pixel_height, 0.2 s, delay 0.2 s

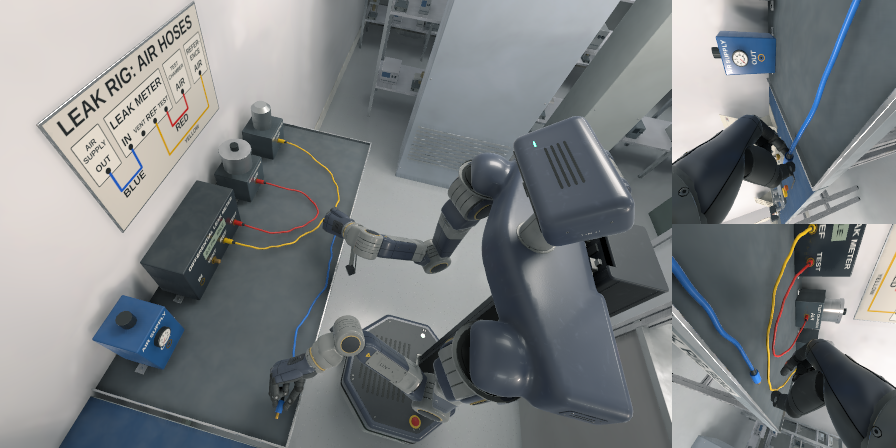R 85 885 642, 22 64 73, -96 1 29, 14, tips 15 26 124, 15 68 125, 6 43 74, -10 41 66, -21 39 59. L -54 881 105, -18 64 -74, 97 1 -23, 3, tips 15 -34 124, 17 -59 126, 7 -45 63, -11 -43 55, -22 -42 51. Base. Camera 943, 7 81 58, 100 -9 0

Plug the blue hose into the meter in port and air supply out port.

R336228014500499501499t500499500i500500500m500499499r500500500l500500500 L280402062500500500497t502487496i502514495m500500500r500500500l501501501 B500500500
